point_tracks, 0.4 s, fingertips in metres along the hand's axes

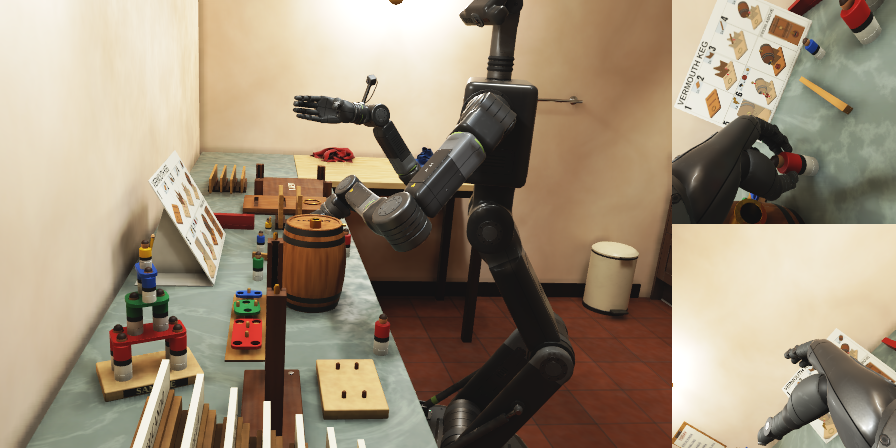R -54 -333 1722, -40 15 -90, -90 -23 37, 96, tips 15 -12 123, 21 106 124, 4 106 125, -13 107 122, -28 104 102. L -96 87 1608, -25 97 1, 91 24 -33, 24, tips 15 -27 124, 23 -66 125, 6 -66 125, -10 -40 61, -21 -39 55. Base. Camera 602, 5 -96 -28
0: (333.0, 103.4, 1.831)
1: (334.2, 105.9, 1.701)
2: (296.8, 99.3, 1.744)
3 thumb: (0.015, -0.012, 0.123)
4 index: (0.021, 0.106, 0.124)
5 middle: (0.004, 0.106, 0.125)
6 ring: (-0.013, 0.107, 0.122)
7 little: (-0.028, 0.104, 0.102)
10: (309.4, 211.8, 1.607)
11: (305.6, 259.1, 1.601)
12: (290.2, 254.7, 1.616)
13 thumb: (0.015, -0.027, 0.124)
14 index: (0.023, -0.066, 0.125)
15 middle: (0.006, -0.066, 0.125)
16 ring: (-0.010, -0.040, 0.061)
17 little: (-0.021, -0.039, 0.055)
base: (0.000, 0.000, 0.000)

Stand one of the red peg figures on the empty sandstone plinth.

0: (332.9, 103.4, 1.831)
1: (334.2, 106.0, 1.701)
2: (296.8, 99.3, 1.744)
10: (309.4, 209.0, 1.606)
11: (303.0, 255.5, 1.602)
12: (292.8, 252.6, 1.612)
13 thumb: (0.016, -0.036, 0.122)
14 index: (0.023, -0.061, 0.124)
15 middle: (0.006, -0.061, 0.123)
16 ring: (-0.010, -0.040, 0.058)
17 little: (-0.021, -0.040, 0.053)
